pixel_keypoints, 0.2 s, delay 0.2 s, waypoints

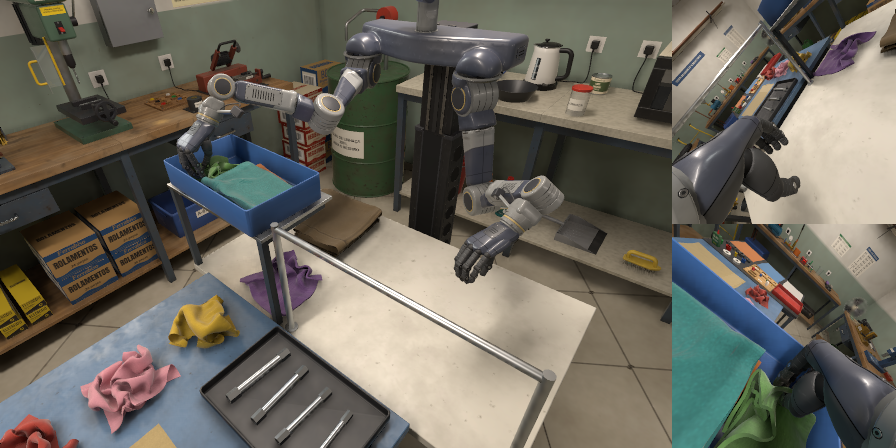R -371 -139 1092, 0 84 54, -67 40 -63, 6, tips 2 28 124, 21 45 124, 5 53 128, -13 51 123, -28 49 110. L 330 117 964, -11 89 44, 94 -4 33, 50, tips 15 -14 124, 21 -79 125, 4 -80 125, -12 -80 122, -28 -82 110. Base. Camera 845, -5 -81 -58

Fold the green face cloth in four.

R358348493369410492364413496t518546480i497481490m501482490r502492496l500500500 L648505499645568498623572501t500500500i500500500m500500500r500501500l500500500 B500501500
